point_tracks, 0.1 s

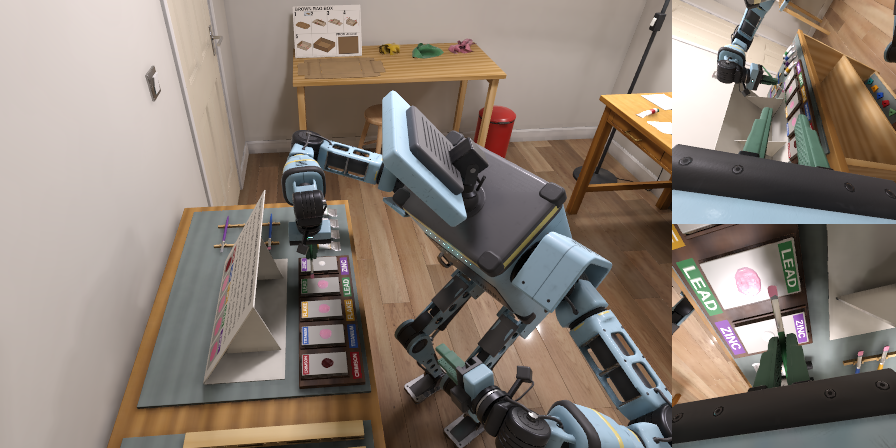R -70 86 1281, 0 65 76, -100 5 -5, 8. L 219 268 907, -42 -39 82, 23 83 51, 28. Base. Camera 972, -1 -78 -63
0: (308.8, 226.1, 1.190)
1: (315.4, 252.9, 1.282)
2: (305.6, 253.4, 1.281)
10: (484.6, 397.9, 0.808)
11: (444.7, 363.8, 0.919)
12: (442.0, 347.7, 0.894)
base: (0.000, 0.000, 0.000)

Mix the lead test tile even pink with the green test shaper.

0: (308.2, 224.4, 1.189)
1: (314.4, 251.5, 1.281)
2: (305.5, 251.9, 1.279)
10: (484.5, 397.7, 0.808)
11: (444.6, 363.7, 0.919)
12: (441.9, 347.6, 0.894)
